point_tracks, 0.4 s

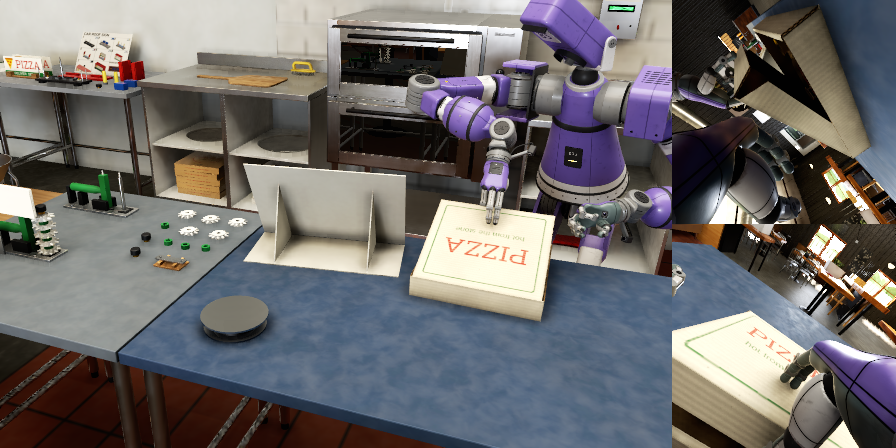R 424 -27 1578, -3 93 36, -37 33 -87, 76, tips 15 2 124, 24 92 125, 6 92 125, -10 40 66. L 622 21 1439, -36 36 -86, 93 15 -32, 27, tips 15 -26 124, 24 -67 125, 7 -68 125, -10 -40 66. Base. Camera 1570, 1 -91 -41
0: (499.5, 169.6, 1.534)
1: (496.1, 207.5, 1.619)
2: (491.3, 218.7, 1.536)
3: (0.015, 0.002, 0.124)
4: (0.024, 0.092, 0.125)
5: (0.006, 0.092, 0.125)
6: (-0.010, 0.040, 0.066)
10: (589.6, 214.6, 1.543)
11: (600.7, 233.1, 1.432)
12: (580.1, 230.1, 1.447)
13: (0.015, -0.026, 0.124)
14: (0.024, -0.067, 0.125)
15: (0.007, -0.068, 0.125)
16: (-0.010, -0.040, 0.066)
base: (0.000, 0.000, 0.000)

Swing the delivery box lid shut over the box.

0: (499.3, 176.2, 1.554)
1: (494.6, 217.4, 1.625)
2: (490.5, 223.8, 1.538)
3: (0.015, 0.001, 0.124)
5: (0.007, 0.091, 0.125)
16: (-0.010, -0.040, 0.067)
